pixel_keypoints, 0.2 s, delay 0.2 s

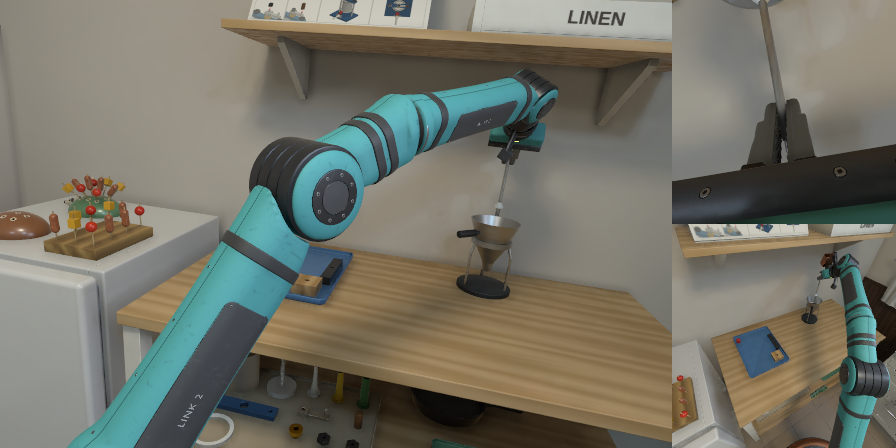R 422 -160 1041, 19 41 89, -94 -18 28, 7. Camera 439, 9 -96 -27

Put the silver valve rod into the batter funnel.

R672408523668448521660447519
